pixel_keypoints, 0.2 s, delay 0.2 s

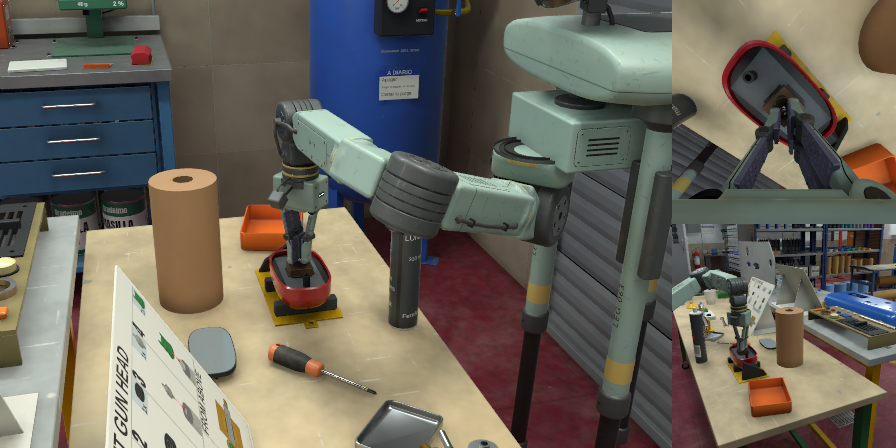R -63 51 1387, -1 92 39, -86 -21 47, 7. Base. Camera 690, 1 -92 -39

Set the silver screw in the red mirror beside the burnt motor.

R464441497470536498459532496 B500500500
